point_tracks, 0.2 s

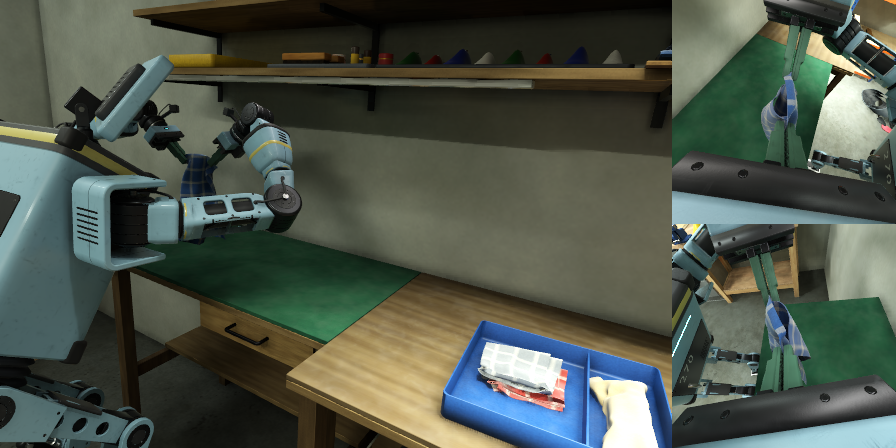R -374 -189 1310, -73 54 42, 36 -22 90, 2. L -472 -202 1340, 66 75 -6, -35 24 -90, 2. Base. Camera 513, 5 -96 -27
0: (237.0, 136.2, 1.259)
1: (209.8, 161.1, 1.300)
2: (214.3, 160.5, 1.320)
10: (158.6, 129.7, 1.347)
11: (180.7, 158.5, 1.330)
12: (185.5, 157.7, 1.350)
base: (0.000, 0.000, 0.000)

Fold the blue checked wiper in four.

0: (240.1, 135.0, 1.262)
1: (211.5, 159.4, 1.298)
2: (215.2, 158.7, 1.317)
10: (156.0, 128.5, 1.336)
11: (180.3, 156.7, 1.323)
12: (184.4, 156.1, 1.342)
